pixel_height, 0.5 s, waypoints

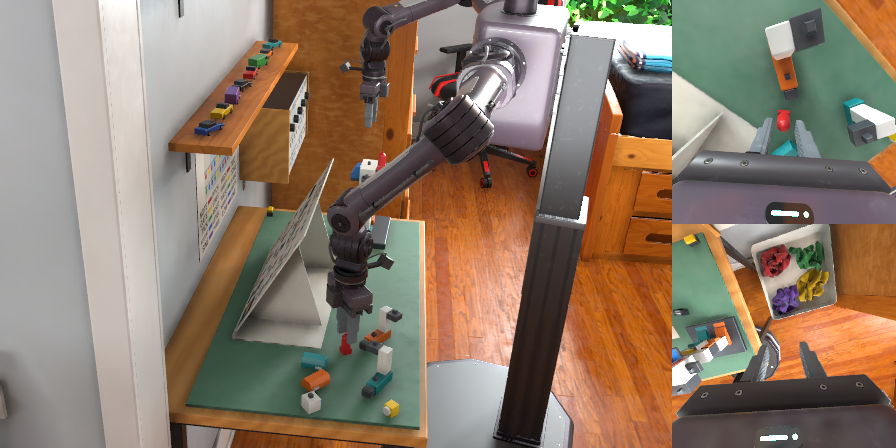R 131 703 2094, 0 100 0, 28 0 96, 44. L 62 896 1298, 0 100 -1, 46 -1 -89, 32. Base. Camera 954, 2 45 89, 100 -4 0

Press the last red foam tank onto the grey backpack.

R369119251500500500500 L345345025501500500494 B500500500
